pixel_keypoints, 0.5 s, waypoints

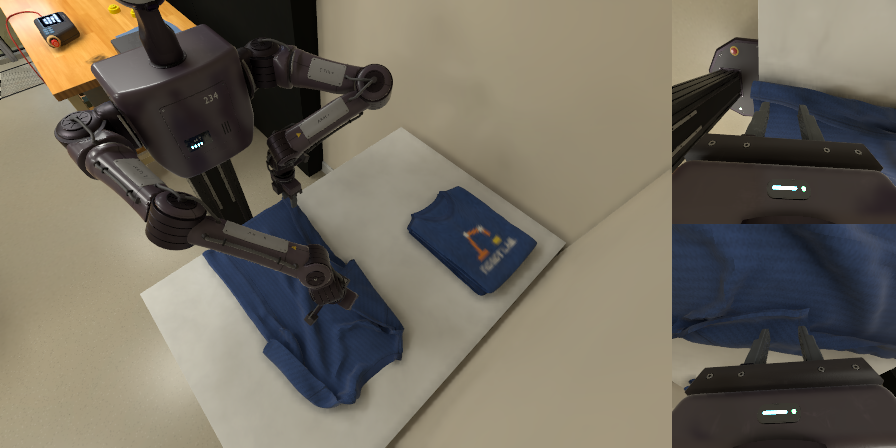R 17 203 920, 19 27 95, -83 -48 30, 41. L -163 -85 1105, 0 54 84, 66 64 -41, 41. Base. Camera 942, 0 -54 -84

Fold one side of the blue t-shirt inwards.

R497606536513617531496600531 L449440530 B500500500
